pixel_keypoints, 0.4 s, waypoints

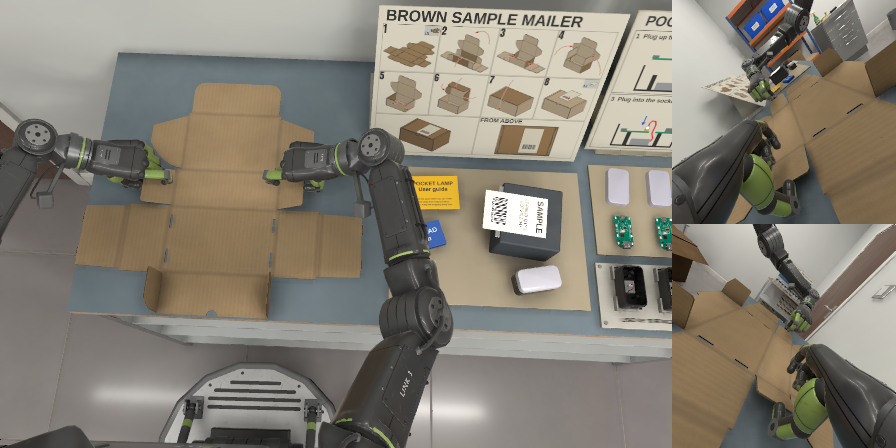R -89 -73 1051, -34 27 90, -94 -15 -31, 29, tips 16 17 107, 16 77 108, 6 43 74, -10 40 66, -21 39 60. L -360 -78 1070, 33 30 90, -95 7 32, 31, tips 16 -15 107, 16 -78 107, 6 -43 74, -10 -40 66, -22 -39 60. Base. Camera 1014, 0 -31 -95

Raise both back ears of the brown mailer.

R470410502461446500441441502t499501499m500500500r500500500l500500500 L278399486313438486331435486t499498499i500500500m500500500r500500500l500500500 B500500500
